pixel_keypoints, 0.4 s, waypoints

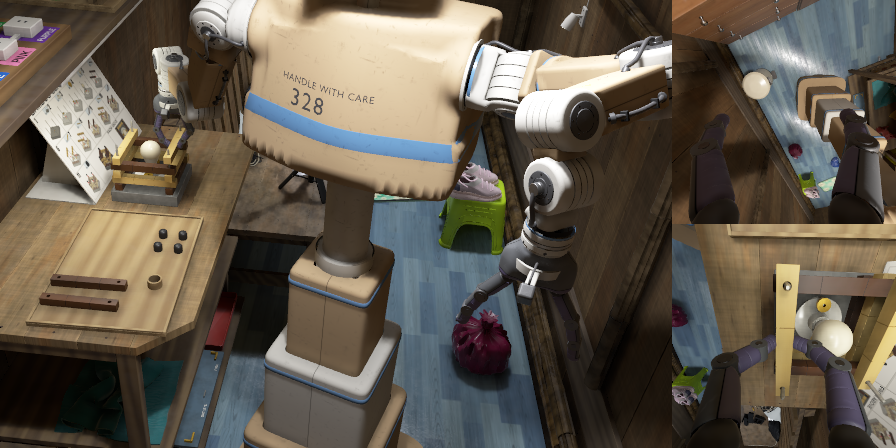R -435 -217 1925, -7 81 58, -100 -9 1, 13, tips 0 -15 145, 0 15 146. L 242 144 952, -7 81 58, -92 -28 28, 126, tips 0 75 146, 0 -74 147. Base. Camera 1113, 7 -82 -57

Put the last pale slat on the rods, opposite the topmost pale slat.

R337326505343387505335385505t500500501i500499500 L701555500627634500735688500 B500500500
